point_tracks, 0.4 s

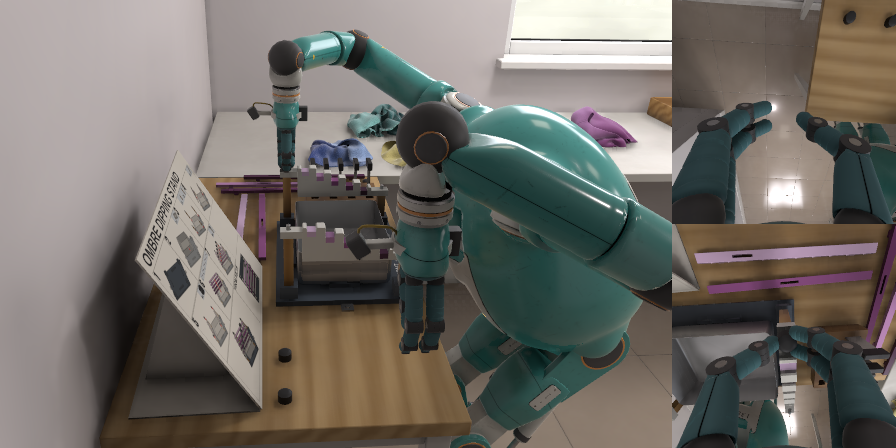R -112 -136 1357, -3 88 47, -8 -47 88, 10, tips 0 -13 144, 12 14 146, -12 14 146. L 90 124 708, -3 90 44, -9 -44 90, 26, tips 0 22 145, 12 -21 147, -12 -21 146. Base. Camera 648, 3 -90 -44
0: (285.2, 110.8, 1.301)
1: (285.5, 165.0, 1.344)
2: (285.4, 160.0, 1.370)
3: (0.000, -0.013, 0.144)
4: (0.012, 0.014, 0.146)
5: (-0.012, 0.014, 0.146)
10: (420.7, 237.9, 0.656)
11: (407.5, 317.3, 0.729)
12: (415.5, 340.8, 0.687)
13: (0.000, 0.022, 0.145)
14: (0.012, -0.021, 0.147)
15: (-0.012, -0.021, 0.146)
base: (0.000, 0.000, 0.000)

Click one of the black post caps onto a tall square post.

0: (284.7, 118.5, 1.310)
1: (285.4, 171.3, 1.358)
2: (285.3, 167.8, 1.375)
3: (0.000, 0.020, 0.124)
4: (0.012, -0.013, 0.133)
5: (-0.012, -0.013, 0.132)
10: (419.4, 238.0, 0.656)
11: (406.4, 317.3, 0.729)
12: (414.4, 340.9, 0.688)
15: (-0.012, -0.020, 0.146)
